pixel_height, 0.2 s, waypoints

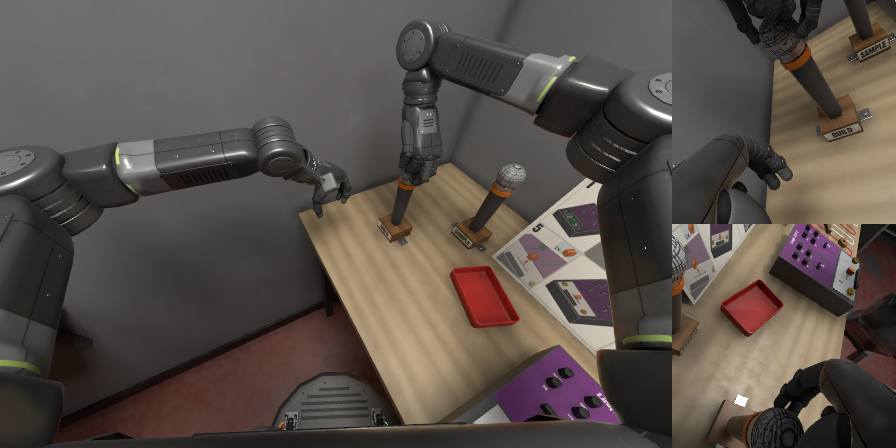R 173 333 448, -7 95 29, 25 30 -92, 49, tips 15 12 124, 24 76 126, 6 76 126, -10 40 66, -21 39 59. L -12 411 407, 0 100 0, -69 0 -72, 57, tips 15 -11 125, 24 -82 126, 6 -83 126, -10 -40 66, -22 -39 59. Base. Head -2 49. Camera 565, 0 76 64, 100 0 0

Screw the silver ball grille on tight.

R411166232500599501481t502530494i498487497m499488496r500500496l500500497 L330204154500500500501t500500500i500500500m500500500r500500500l500500500 B500500500 E499500
